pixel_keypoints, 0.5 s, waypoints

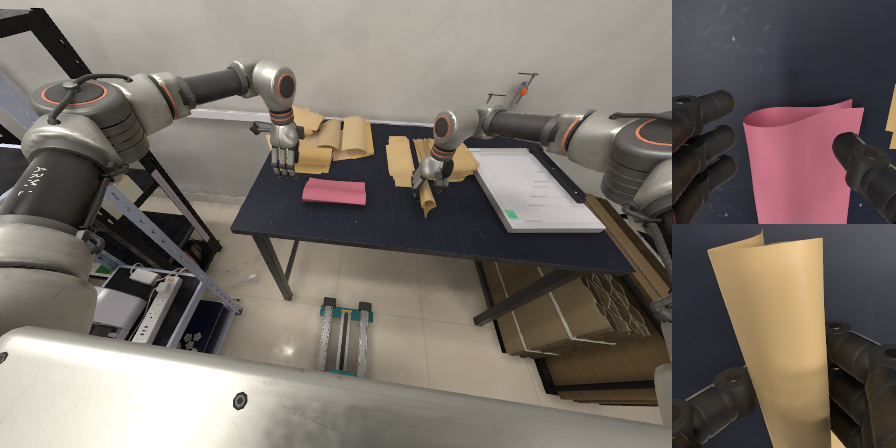R 288 -98 729, 0 62 79, -99 -12 9, 6, tips 0 -14 141, 23 10 144, 0 10 144, -23 10 144. L -139 -181 699, 0 62 79, 20 -77 60, 60, tips 0 40 145, 23 -38 147, 0 -38 147, -23 -37 146. Camera 1320, 0 -62 -79

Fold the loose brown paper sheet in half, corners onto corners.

R600408500589455501585453499t500506499i500494500m500493499r500494500 L448358500459402496451424504t500500500i500500500r500500500
